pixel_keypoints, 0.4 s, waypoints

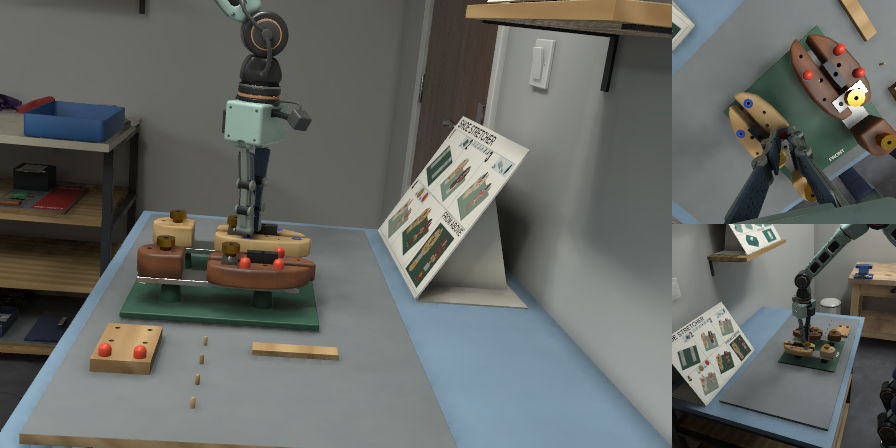R -134 -8 1215, -10 96 24, -35 19 -92, 13. Base. Camera 1229, 10 -96 -25

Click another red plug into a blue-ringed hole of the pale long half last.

R419382501416494496410498506 B500500500
